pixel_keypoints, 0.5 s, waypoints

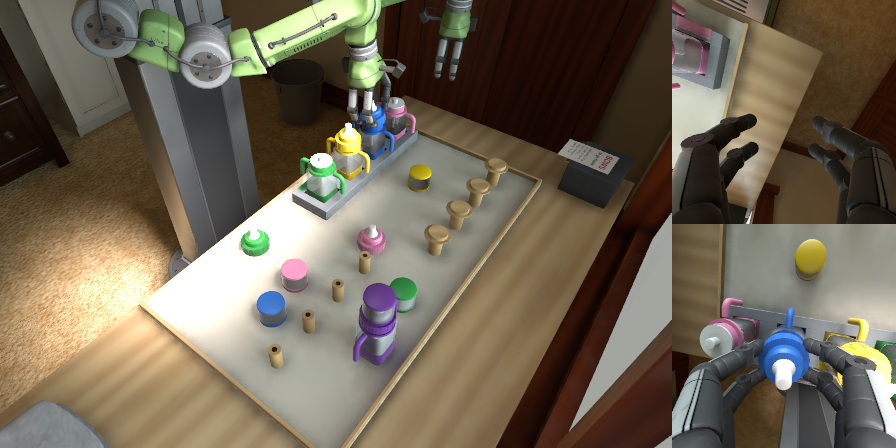R 84 -256 1103, 17 65 74, -46 72 -52, 40, tips 19 -28 146, 18 28 146, -18 28 146, -18 -28 146. L 290 -408 1240, 0 69 72, 31 -69 66, 61, tips 18 38 146, 18 -38 146, -18 -38 147, -18 38 147. Base. Camera 760, 0 -69 -72

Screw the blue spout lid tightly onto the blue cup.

R537266506539329502531344506t499514496i500481494m500481494r500518495 L618196500612253502607277498t500500500i500500500m500500499r500500499 B500500500
